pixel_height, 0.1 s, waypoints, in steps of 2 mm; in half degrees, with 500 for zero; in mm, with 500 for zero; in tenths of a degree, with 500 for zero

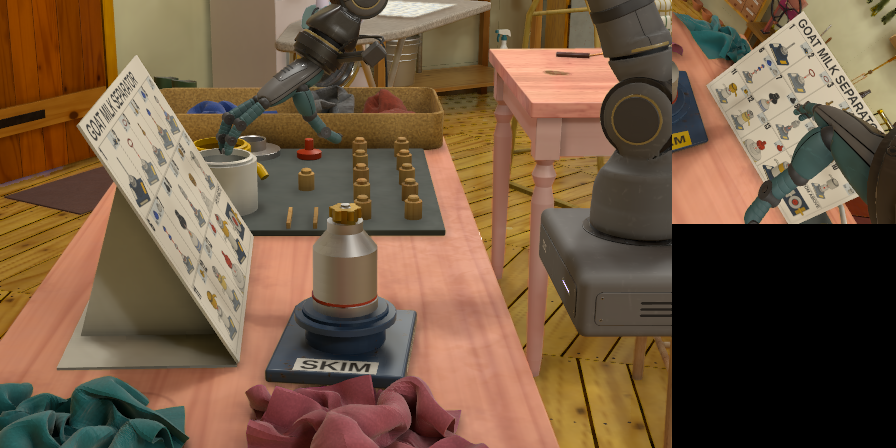R -67 338 1332, 1 100 0, -94 1 -34, 81, tips 13 -31 89, 18 110 90, 3 111 91. Base. Camera 1343, 0 31 95, 100 0 0

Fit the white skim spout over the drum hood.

R259135501500525500500t500500500i500500500m500500500 B500500500
